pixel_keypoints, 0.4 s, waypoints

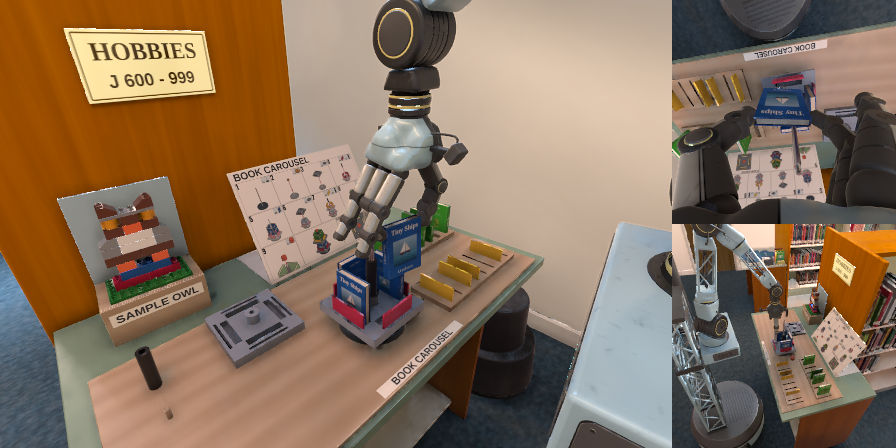R 112 -3 560, 4 89 46, -87 26 -43, 70, tips 0 -49 175, 30 100 175, 0 44 177, -30 103 173. Camera 499, -5 -90 -43

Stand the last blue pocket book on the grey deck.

R562448545568531547542555539t500522496i500500500m500470493r500505496
